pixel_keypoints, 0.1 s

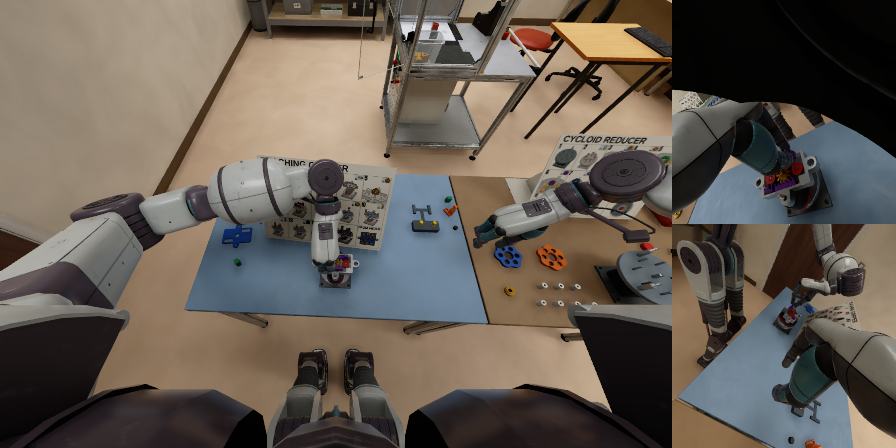R 400 50 580, 0 51 86, -100 0 0, 21, tips 22 29 154, 22 86 155, 9 54 93. L -30 113 638, 3 58 81, -8 -81 58, 0, tips 22 -45 153, 25 -67 155, 9 -56 79. Base. Head 0 60. Camera 748, 0 -50 -87

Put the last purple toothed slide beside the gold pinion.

R685491499661527499642527499t500500500i500501501m499500500 L482525510488554507489562507t503484495i503516494m500500500 B500500500
